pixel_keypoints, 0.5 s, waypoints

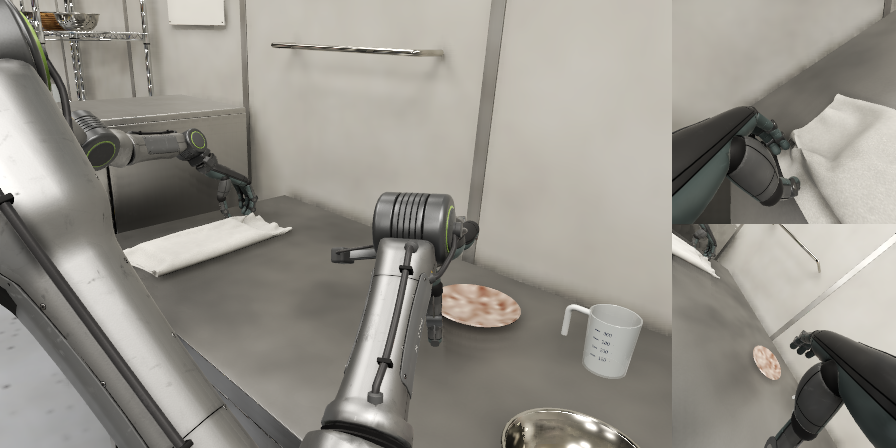R 150 97 762, 29 76 58, 20 -64 74, 114, tips 18 -34 136, 25 145 134, 5 144 136, -15 145 131, -34 139 110. L -286 -28 1544, 7 97 25, -81 20 -55, 47, tips 18 -24 148, 25 -87 149, 5 -89 150, -15 -88 145, -33 -90 130. Camera 530, 2 -94 -34

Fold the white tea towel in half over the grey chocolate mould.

R586505500599652500604550500t500500500i500500500r500500500l499502497 L392400490385465488409458492t500504500i500496500m500498499r500496500l500496500
